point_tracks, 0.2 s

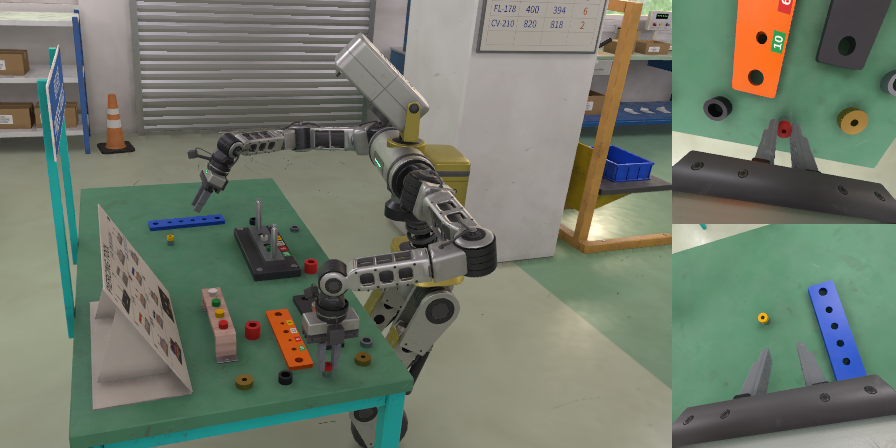R -419 -57 1952, -52 83 19, -32 -40 86, 36. L -17 299 1388, -6 92 40, 95 -7 32, 18. Base. Camera 861, 6 -91 -40
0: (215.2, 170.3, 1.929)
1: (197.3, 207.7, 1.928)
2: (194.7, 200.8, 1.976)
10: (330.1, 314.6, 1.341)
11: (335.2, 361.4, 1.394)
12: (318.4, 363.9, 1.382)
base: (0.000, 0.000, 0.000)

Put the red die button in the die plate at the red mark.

0: (212.1, 170.5, 1.933)
1: (194.1, 207.6, 1.932)
2: (191.6, 200.7, 1.980)
10: (330.2, 314.6, 1.341)
11: (331.4, 362.0, 1.392)
12: (322.4, 363.3, 1.385)
